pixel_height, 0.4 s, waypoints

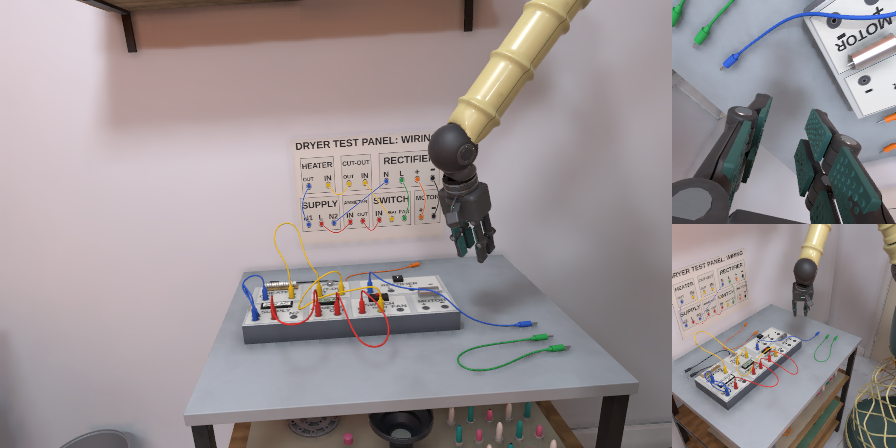R 267 330 839, 28 92 27, -66 -1 75, 33. Camera 499, -2 30 95, 100 6 0

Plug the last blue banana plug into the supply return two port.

R517276109506555485500
